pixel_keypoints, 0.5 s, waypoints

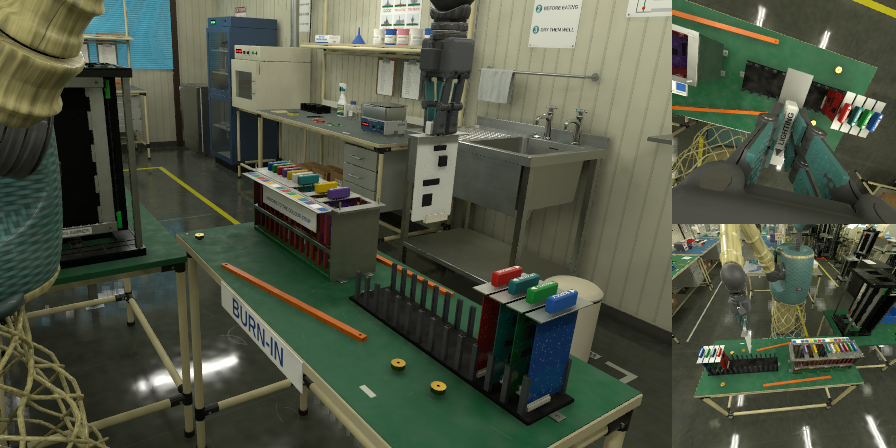R 191 -184 962, -3 95 31, 54 28 -79, 12. Base. Camera 538, 4 -95 -32

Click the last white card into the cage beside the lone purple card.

R549238649542325638548327651 B500500500
